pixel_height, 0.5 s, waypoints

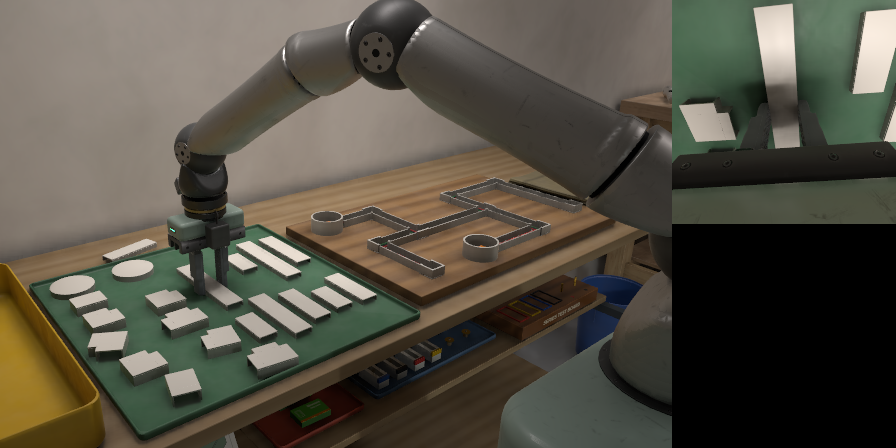R -199 459 901, 0 100 0, 77 0 64, 29. Camera 477, 0 37 93, 100 -1 0

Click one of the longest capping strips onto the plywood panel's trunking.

R241241079500521499492
